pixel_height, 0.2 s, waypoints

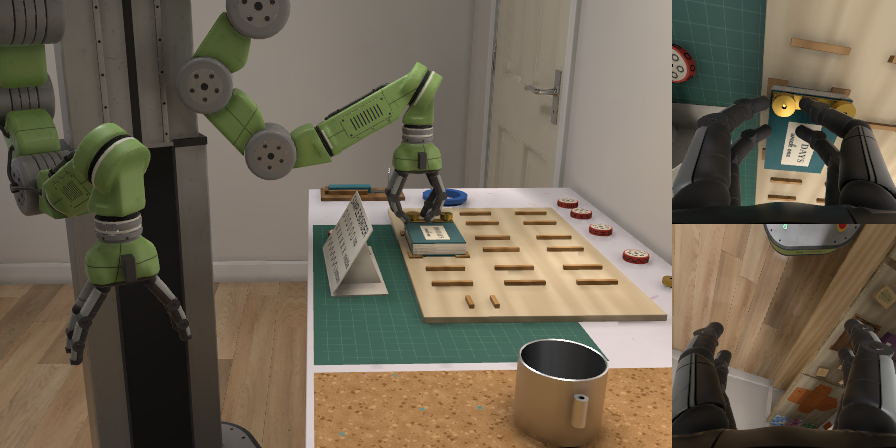R -286 460 907, 0 100 0, 88 0 47, 126, tips 18 -74 147, 18 74 147, -18 74 147, -18 -74 147. L 159 429 1388, 1 100 0, 99 -1 15, 30, tips 18 23 147, 18 -23 147, -18 -22 146, -18 22 146. Base. Camera 490, 0 31 95, 100 0 0

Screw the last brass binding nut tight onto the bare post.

R128337030 L418213062500443500501t500500500i500499500m500499500r500501500 B500500500
